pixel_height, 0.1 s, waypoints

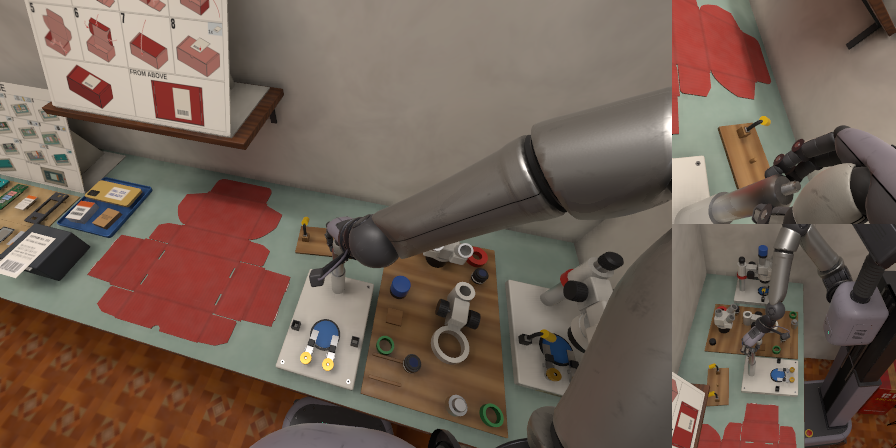R 4 485 284, 0 100 0, -35 0 94, 18, tips 12 23 104, 20 53 105, 5 54 105, -9 36 47. Base. Camera 682, 0 81 59, 100 0 0

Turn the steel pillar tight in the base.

R337252197500558500485t503513496i499493498m500493498r500500500 B500500501
